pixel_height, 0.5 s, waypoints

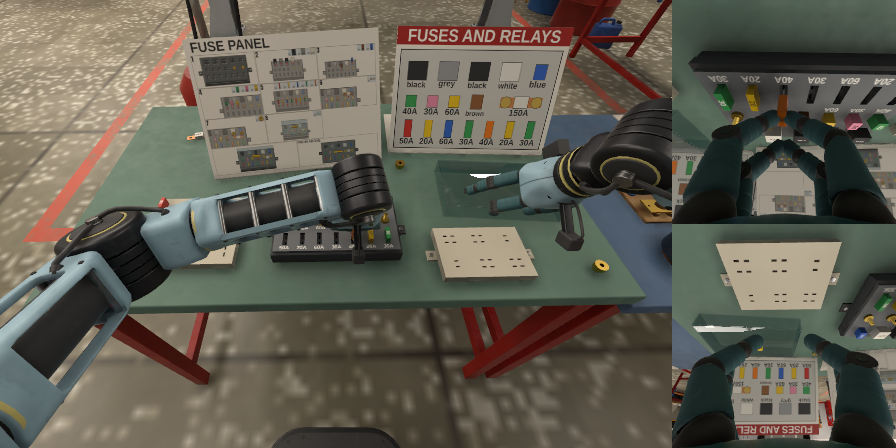R 294 372 345, -1 87 50, -100 0 -2, 41, tips 18 -29 131, 19 29 131, -19 66 131, -19 -66 131. L 33 458 377, 1 87 50, -100 2 -2, 2, tips 18 7 130, 19 -11 131, -19 -5 130, -19 4 130. Base. Head 0 52. Camera 542, 0 78 62, 100 0 0

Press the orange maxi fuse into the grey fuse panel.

R511199170t500499500i500500500m500500500r500500500 L352220074501501498498t500474484i500542466m500537469r500465469 B500500500
